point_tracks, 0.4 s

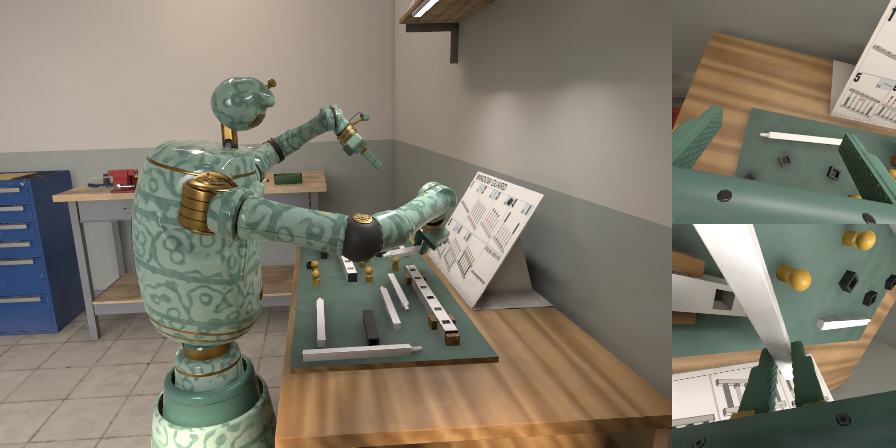R 232 64 1276, -3 58 82, -59 -67 45, 15. L 132 -203 1556, 71 68 19, 4 23 -97, 110. Base. Camera 455, -3 -97 -23
0: (428.3, 220.9, 1.177)
1: (424.1, 250.8, 1.268)
2: (415.5, 241.9, 1.283)
10: (349.3, 136.4, 1.533)
11: (377.0, 164.4, 1.493)
12: (372.1, 160.2, 1.619)
base: (0.000, 0.000, 0.000)

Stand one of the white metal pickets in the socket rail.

0: (428.9, 224.4, 1.137)
1: (419.3, 250.0, 1.236)
2: (419.8, 243.4, 1.246)
10: (349.2, 136.3, 1.533)
11: (376.9, 164.3, 1.493)
12: (372.0, 160.1, 1.619)
